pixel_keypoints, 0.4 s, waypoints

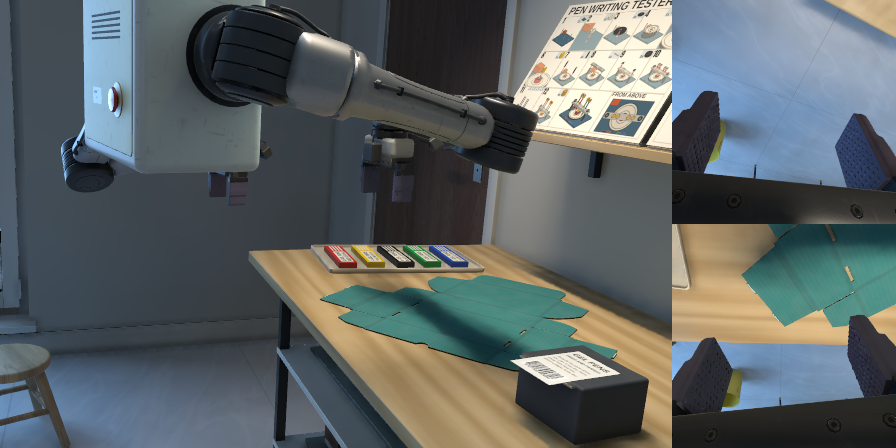R 95 -64 1349, -6 98 21, 53 21 -82, 94. L -239 -62 1532, -6 98 21, 53 21 -82, 94. Base. Camera 422, 6 -98 -21

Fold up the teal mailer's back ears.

R563365495546454484570464508 L401380497406466508393458487 B500499500
